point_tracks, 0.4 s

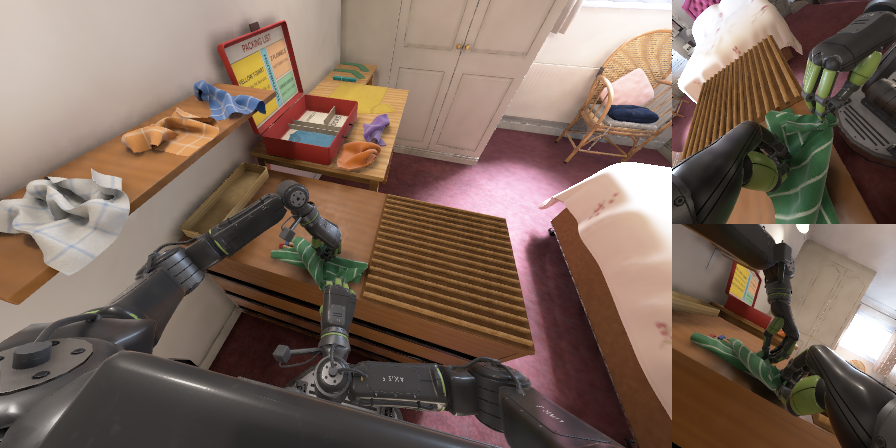R -17 181 606, -8 0 100, 20 -98 1, 0, tips 15 47 121, 21 58 126, 4 54 124, -13 51 122, -27 53 109. L -39 96 672, -17 67 72, -97 -23 -1, 0, tips 15 -46 121, 20 -59 125, 4 -58 124, -12 -55 122, -27 -57 109. Base. Head 12 50. Camera 1310, 0 -64 -77
0: (331.7, 306.8, 0.486)
1: (328.1, 293.7, 0.606)
2: (329.5, 286.4, 0.606)
3: (0.015, 0.047, 0.121)
4: (0.021, 0.058, 0.126)
5: (0.004, 0.054, 0.124)
6: (-0.013, 0.051, 0.122)
7: (-0.027, 0.053, 0.109)
10: (327.9, 229.0, 0.585)
11: (318.7, 254.3, 0.672)
12: (325.2, 255.9, 0.672)
13: (0.015, -0.046, 0.121)
14: (0.020, -0.059, 0.125)
15: (0.004, -0.058, 0.124)
16: (-0.012, -0.055, 0.122)
17: (-0.027, -0.057, 0.109)
base: (0.000, 0.000, 0.000)
head: (0.208, 0.872)

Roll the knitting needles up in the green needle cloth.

0: (331.8, 306.8, 0.486)
1: (328.1, 293.7, 0.606)
2: (329.6, 286.4, 0.606)
3: (0.018, 0.064, 0.113)
4: (0.020, 0.041, 0.119)
5: (0.004, 0.051, 0.122)
10: (327.5, 226.3, 0.576)
11: (318.2, 252.3, 0.663)
12: (324.8, 253.8, 0.663)
13: (0.017, -0.057, 0.116)
14: (0.020, -0.048, 0.121)
15: (0.004, -0.056, 0.123)
head: (0.206, 0.872)
